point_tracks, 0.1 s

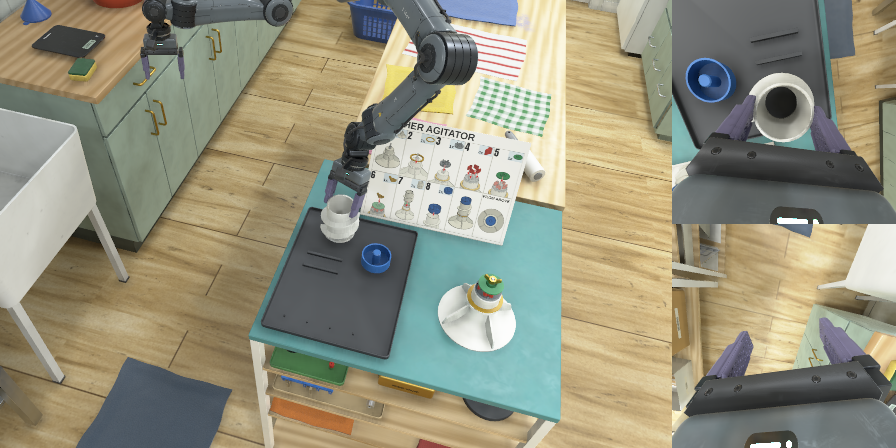R -539 -472 1770, -7 76 65, -99 5 -16, 94. L 14 -52 1524, -24 81 53, -79 -48 37, 76. Base. Camera 1238, 4 -66 -75
0: (158.9, 36.0, 1.693)
1: (182.7, 72.9, 1.780)
2: (145.2, 73.3, 1.761)
10: (351.6, 165.6, 1.461)
11: (326.3, 195.9, 1.542)
12: (354.5, 212.3, 1.506)
base: (0.000, 0.000, 0.000)

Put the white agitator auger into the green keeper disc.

0: (158.9, 36.0, 1.693)
1: (182.7, 73.0, 1.780)
2: (145.2, 73.3, 1.761)
10: (358.0, 159.4, 1.428)
11: (333.4, 192.5, 1.505)
12: (360.6, 206.4, 1.476)
